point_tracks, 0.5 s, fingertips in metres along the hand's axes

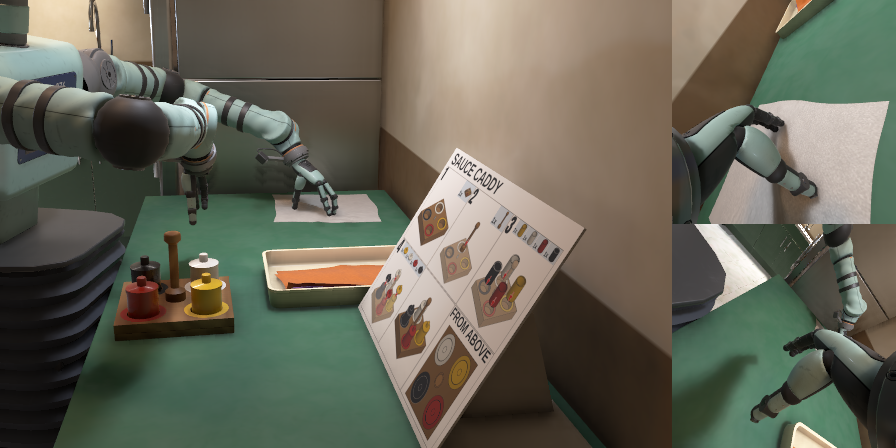R -253 -22 1327, -1 95 30, -6 -30 95, 81, tips 13 -10 103, 18 87 105, 3 89 105. L -55 -36 1724, 1 96 29, -86 -15 49, 81, tips 13 10 103, 18 -89 104, 3 -91 105. Base. Camera 483, 1 -96 -29
0: (192.0, 145.3, 1.290)
1: (191.9, 218.9, 1.279)
2: (198.4, 203.0, 1.374)
3 thumb: (0.013, -0.010, 0.103)
4 index: (0.018, 0.087, 0.105)
5 middle: (0.003, 0.089, 0.105)
10: (310.8, 157.6, 1.688)
11: (293.9, 204.9, 1.748)
12: (329.9, 210.6, 1.699)
13 thumb: (0.013, 0.010, 0.103)
14 index: (0.018, -0.089, 0.104)
15 middle: (0.003, -0.091, 0.105)
base: (0.000, 0.000, 0.000)

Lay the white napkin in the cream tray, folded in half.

0: (192.2, 145.4, 1.290)
1: (192.0, 218.9, 1.279)
2: (198.6, 203.0, 1.374)
3 thumb: (0.013, -0.010, 0.104)
4 index: (0.018, 0.089, 0.105)
10: (303.0, 161.3, 1.658)
11: (285.7, 209.1, 1.718)
12: (322.0, 215.4, 1.668)
13 thumb: (0.014, 0.011, 0.103)
14 index: (0.018, -0.089, 0.105)
15 middle: (0.006, -0.089, 0.105)
